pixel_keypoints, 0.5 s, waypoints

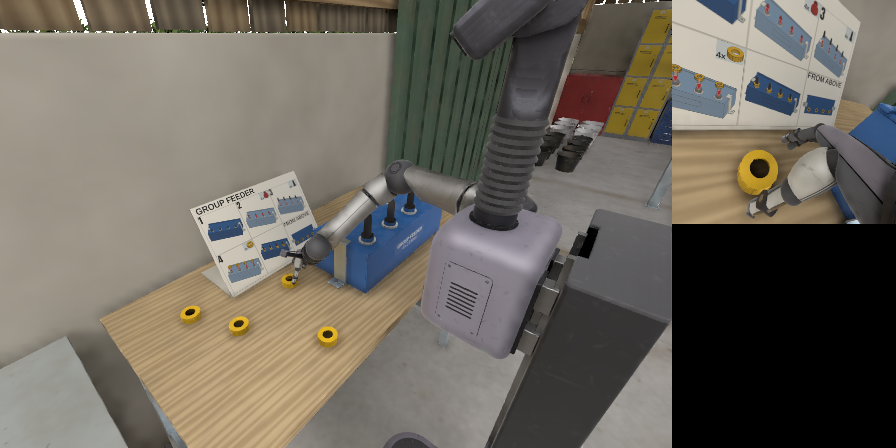R -135 155 1059, -38 81 44, -7 -50 86, 78, tips 13 -6 104, 20 85 106, 5 85 105, -8 34 55. Base. Camera 713, 0 -86 -50

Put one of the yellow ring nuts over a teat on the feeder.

R467538516453592524455569507t500510500i500492500m500490500r500500500 B500500500
